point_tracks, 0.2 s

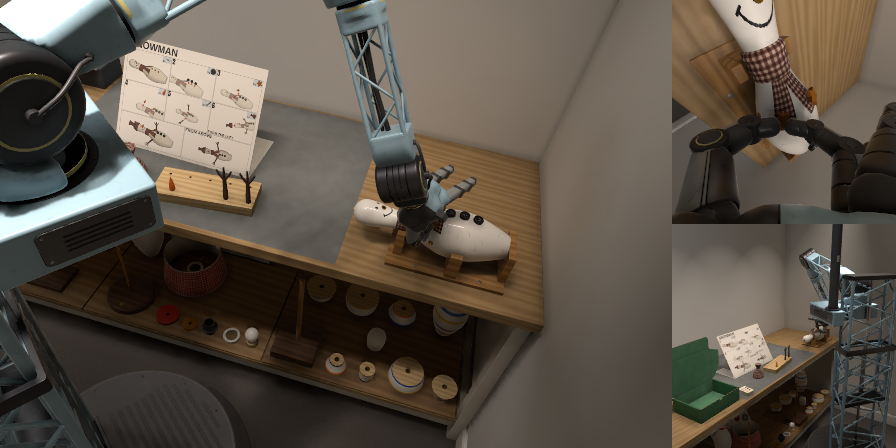R 225 -5 1189, 37 28 88, 54 -84 3, 4, tips 0 -17 158, 30 125 157, 0 11 160, -30 123 159. Base. Camera 961, 10 -70 -71
0: (419.8, 204.8, 1.083)
1: (428.8, 225.2, 1.189)
2: (434.3, 216.6, 1.190)
3: (0.000, -0.017, 0.158)
4: (0.030, 0.125, 0.157)
5: (0.000, 0.011, 0.160)
6: (-0.030, 0.123, 0.159)
base: (0.000, 0.000, 0.000)

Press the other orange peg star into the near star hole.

0: (420.8, 206.3, 1.090)
1: (430.1, 225.7, 1.196)
2: (434.7, 218.5, 1.197)
3: (0.000, -0.012, 0.158)
5: (0.000, 0.007, 0.160)
6: (-0.030, 0.125, 0.157)
